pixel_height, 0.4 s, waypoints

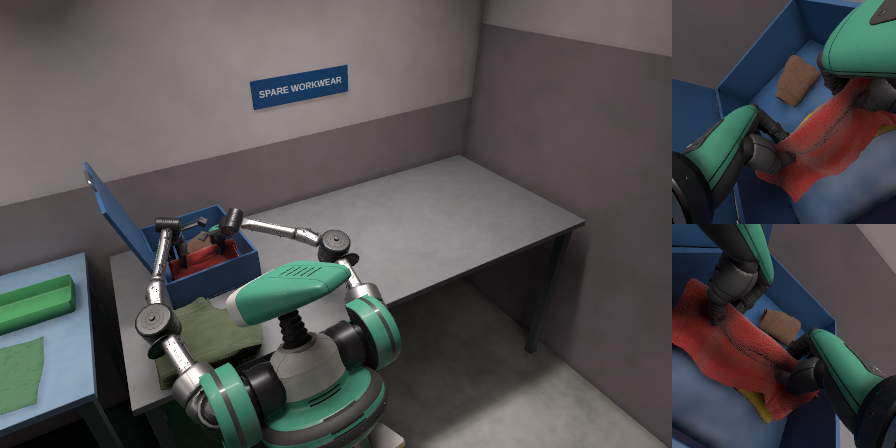R -450 918 1252, -8 99 9, -65 -12 75, 6, tips 15 39 123, 20 61 127, 3 59 126, -13 52 122, -28 52 109. L -562 920 1198, 4 99 -10, 42 -11 -90, 7, tips 14 -28 125, 22 -50 126, 7 -51 127, -13 -49 123, -28 -49 110. Base. Camera 1003, -2 55 84, 100 4 0

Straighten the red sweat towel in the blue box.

R219250084500500500494t504529486i500479492m501489495r500499499l500500500 L183261082500500500493t504460483i496520490m498513493r500501499l500500500 B500500500
